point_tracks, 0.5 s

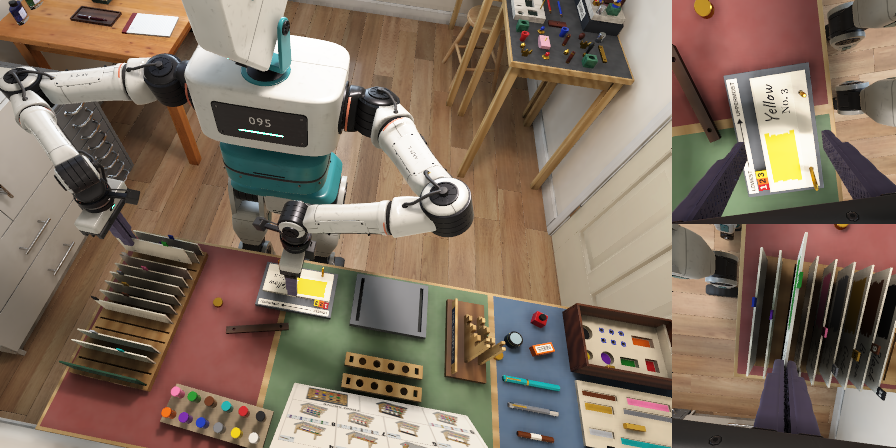R -519 38 993, -6 52 85, -21 83 -52, 2. L -101 128 1028, -7 53 84, 17 -83 54, 93. Base. Camera 1032, 5 -52 -85
0: (107.2, 211.9, 0.891)
1: (130.0, 234.5, 0.999)
2: (125.8, 242.0, 0.987)
10: (295.3, 250.3, 0.927)
11: (300.8, 253.5, 1.058)
12: (291.0, 292.4, 0.997)
base: (0.000, 0.000, 0.000)

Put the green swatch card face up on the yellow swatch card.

0: (102.5, 220.8, 0.820)
1: (138.8, 234.7, 0.935)
2: (134.2, 242.3, 0.930)
10: (275.0, 239.8, 0.876)
11: (280.6, 255.7, 1.001)
12: (256.5, 287.7, 0.923)
